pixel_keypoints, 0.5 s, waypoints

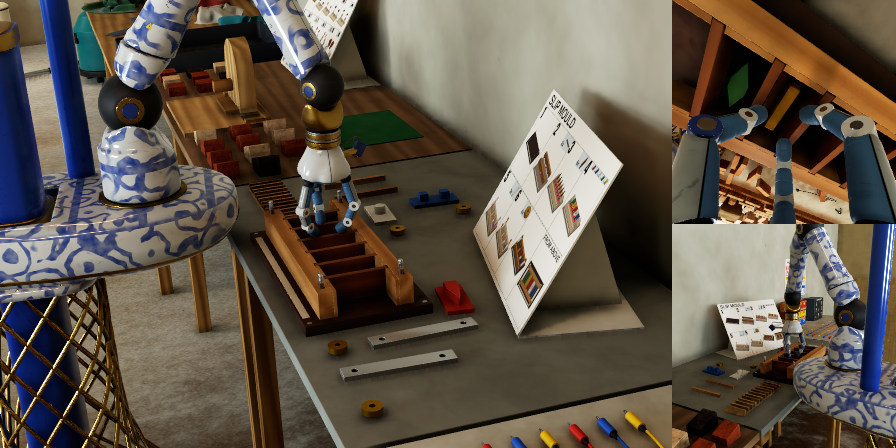R -19 -1 1898, 1 91 42, 29 40 -87, 38, tips 0 -28 147, 23 13 146, -23 13 146. Base. Camera 1638, -7 -93 -37

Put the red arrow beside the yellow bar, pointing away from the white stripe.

R516387470521475472515497468t500499500i502501500m498501500 B500500500
